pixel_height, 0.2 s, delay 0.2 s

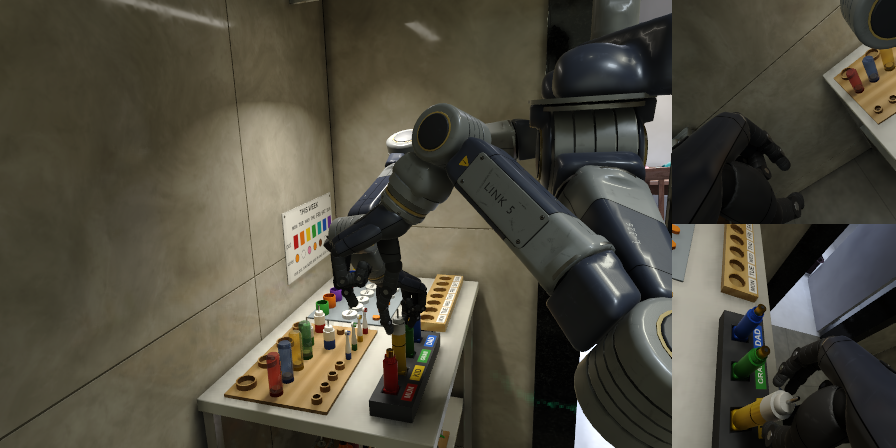R 99 409 867, 1 100 0, 78 0 63, 35, tips 15 22 124, 24 72 125, 6 72 126, -10 40 66, -21 39 59. L 27 242 595, 0 100 0, 93 0 -37, 14, tips 15 -27 124, 15 -67 126, 6 -44 74, -10 -40 66, -21 -39 60. Base. Camera 545, -1 23 97, 100 6 0

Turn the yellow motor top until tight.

R398322137500499501488t500506500i500494500m500493500r500500500l500500499 L366298303t500501500i500500500m500500500r500500500l500500500 B500500500
